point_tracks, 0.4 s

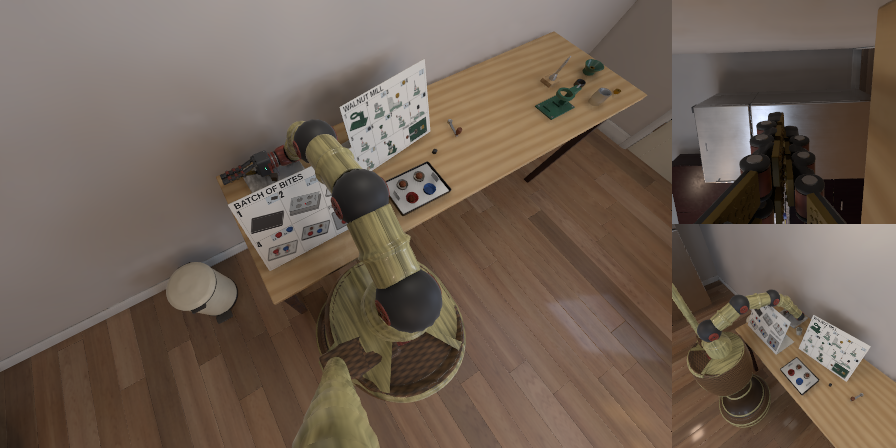R -417 -170 994, -88 43 -20, -1 40 92, 0. Base. Camera 927, 0 -40 -91
0: (255.3, 166.0, 1.017)
1: (224.8, 176.9, 0.984)
2: (226.7, 179.8, 1.003)
base: (0.000, 0.000, 0.000)

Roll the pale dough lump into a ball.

0: (248.7, 175.1, 1.003)
1: (217.4, 186.1, 0.970)
2: (219.6, 189.0, 0.989)
